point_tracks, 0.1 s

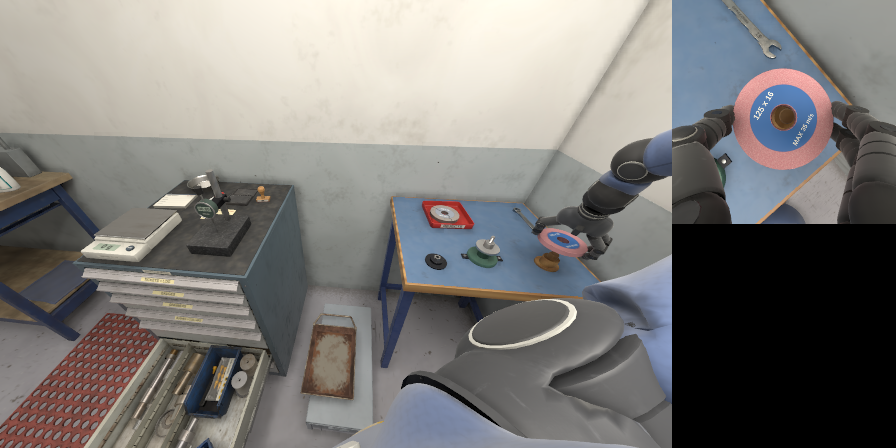R 752 56 743, 36 50 79, 66 46 -59, 115, tips 0 -71 177, 15 67 178, -15 68 178. Base. Head -32 38. Camera 629, -1 -78 -62
0: (580.3, 221.7, 0.648)
1: (537.5, 230.1, 0.783)
2: (589.1, 250.8, 0.703)
3: (0.000, -0.071, 0.177)
4: (0.015, 0.067, 0.178)
5: (-0.015, 0.068, 0.178)
base: (0.000, 0.000, 0.000)
head: (-0.550, 0.671)

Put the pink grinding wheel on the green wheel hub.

0: (572.6, 215.8, 0.639)
1: (532.1, 226.3, 0.769)
2: (578.1, 243.7, 0.701)
3: (0.000, -0.035, 0.176)
4: (0.015, 0.039, 0.178)
5: (-0.015, 0.040, 0.178)
head: (-0.548, 0.671)
